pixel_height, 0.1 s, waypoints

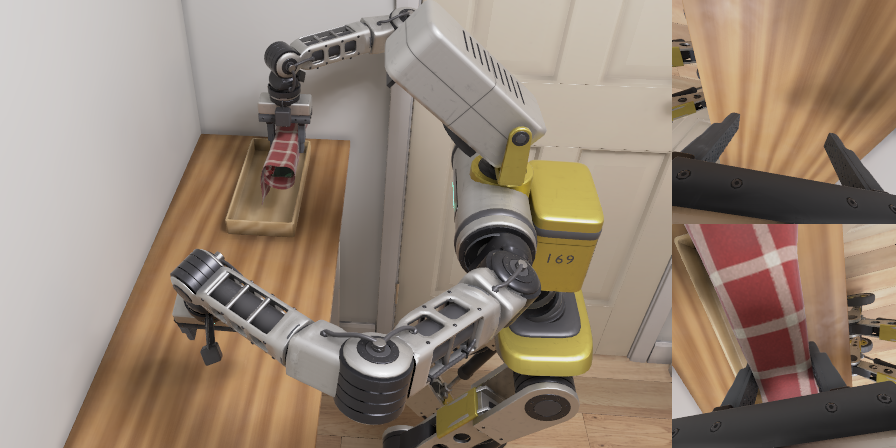R -108 821 1252, 0 100 0, 100 0 -8, 52. L -180 838 717, 3 95 32, -99 0 10, 102. Base. Camera 952, 0 64 77, 100 0 0

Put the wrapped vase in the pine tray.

R287156101500500500490 L225334115 B501500500
